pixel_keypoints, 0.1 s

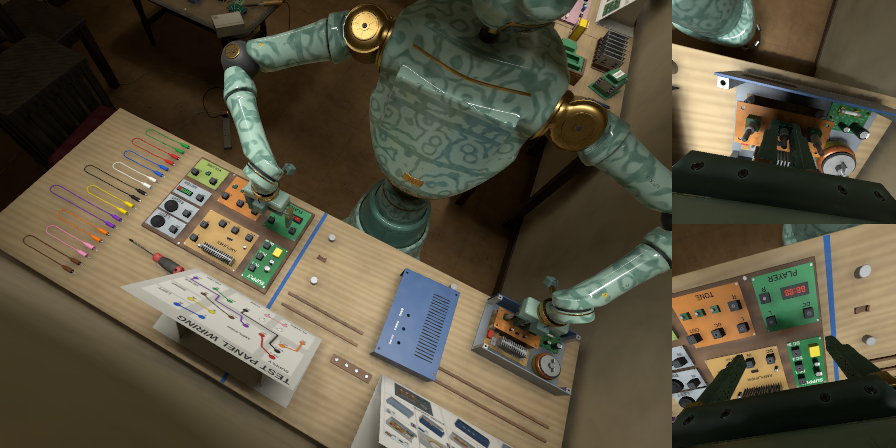R -187 -28 1007, -9 45 89, 89 45 -13, 110. L 520 280 995, -9 45 89, 88 45 -14, 16. Base. Camera 1034, 10 -44 -89

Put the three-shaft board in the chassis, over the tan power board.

R430450500 L709634505686651505679646503 B500500500
